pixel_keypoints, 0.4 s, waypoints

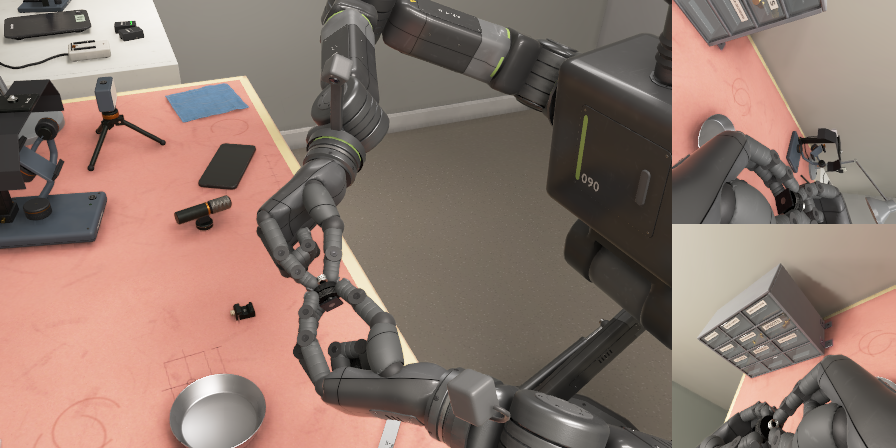R -17 50 606, 34 77 -55, -94 31 -14, 0, tips 13 37 124, 16 55 125, 7 45 63, -10 43 56, -22 42 51. L -6 71 585, -33 -72 61, 84 -51 -15, 14, tips 14 -30 124, 23 -59 125, 6 -61 125, -10 -43 56, -22 -42 51. Camera 616, 0 -81 -58

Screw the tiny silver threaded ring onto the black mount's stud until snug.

R445439497496570498467585496t502492500i499509500m500500505r500498504l500498503 L541791503501607506483624502t502475491i498513495m500512494r499501500l500500500
